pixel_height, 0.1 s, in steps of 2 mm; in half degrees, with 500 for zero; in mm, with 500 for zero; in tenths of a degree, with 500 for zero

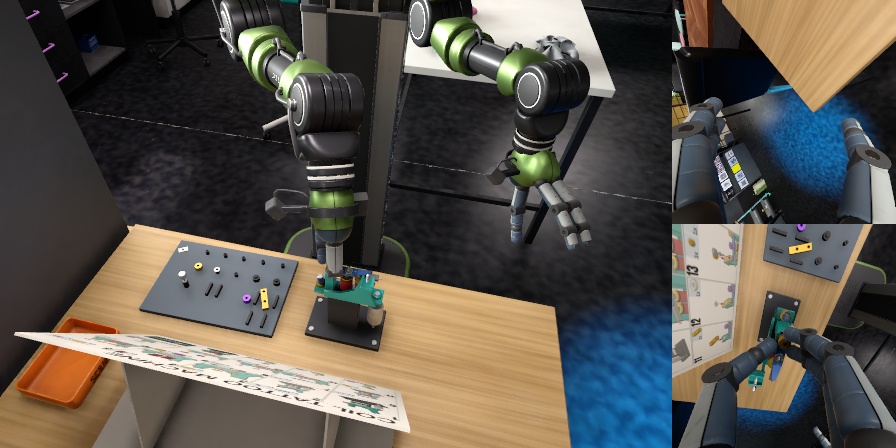R -4 510 418, -1 100 6, -12 -6 99, 8, tips 0 -17 145, 12 8 147, -12 9 147. L 342 525 480, 20 72 -66, -21 70 69, 126, tips 0 75 145, 12 -74 147, -12 -74 147. Base. Camera 1533, 1 72 69, 100 -1 0

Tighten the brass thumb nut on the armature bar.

R330260511500495499494t500504499i500494498m500496498 L543236504i500500500m500500500 B500500500
